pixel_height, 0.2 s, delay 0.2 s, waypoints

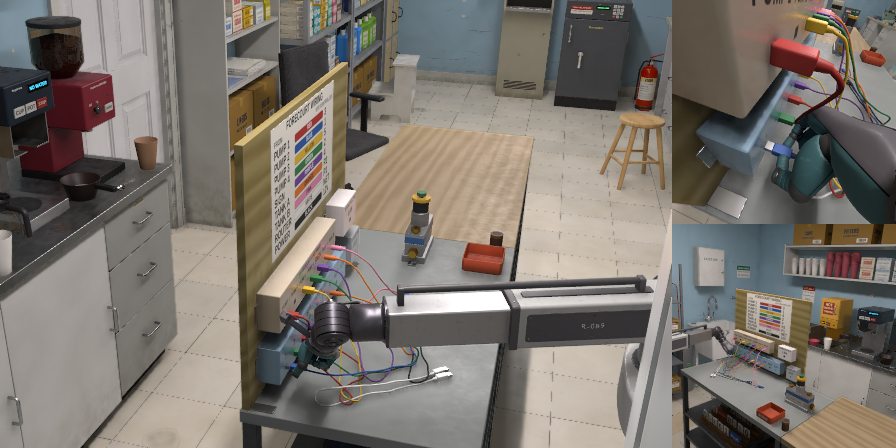R -62 970 1442, -45 89 2, 29 13 95, 0, tips 17 35 105, 19 59 104, 7 32 69, -8 29 63, -18 31 56. Base. Camera 1028, 1 40 92, 100 -2 0

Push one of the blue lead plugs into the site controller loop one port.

R295371058505500499501t503512493i503487492m500500501r500500499l501500501 B500500500
